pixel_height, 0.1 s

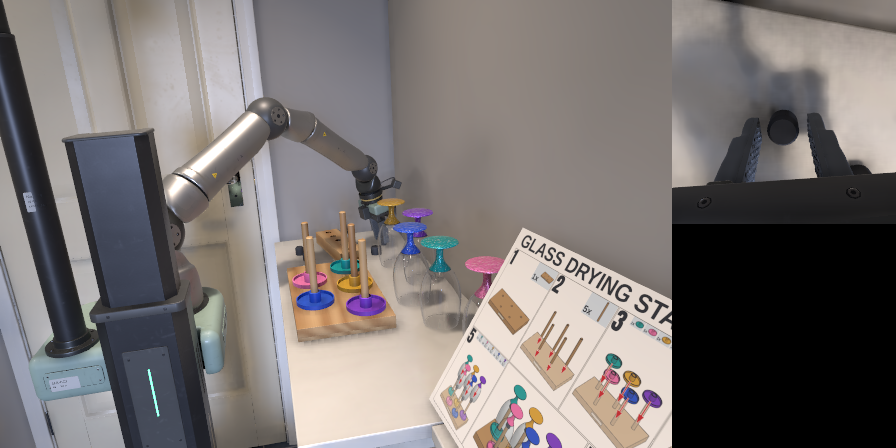R 104 464 1403, 18 98 8, 40 0 -91, 37. Base. Camera 489, -2 28 96, 100 8 0

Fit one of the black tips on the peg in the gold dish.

R380238018
